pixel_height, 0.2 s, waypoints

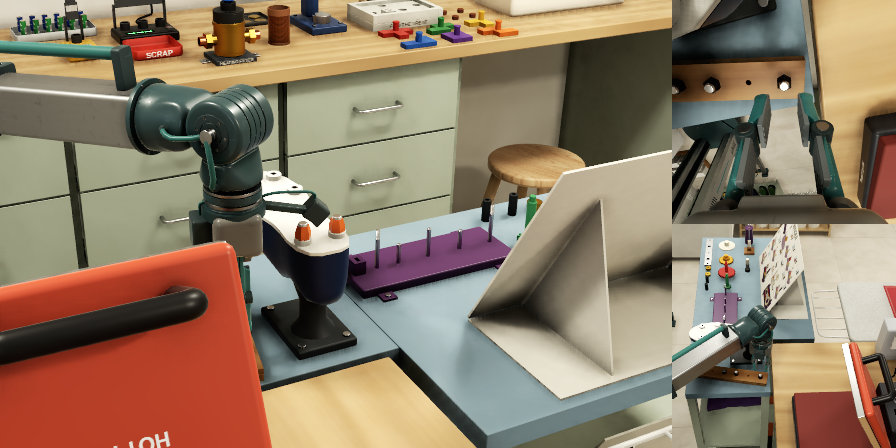R -108 584 965, -1 100 0, 27 1 -96, 26. Base. Camera 667, 0 44 90, 100 -1 0

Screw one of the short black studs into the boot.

R235324066500500500500 B499500500
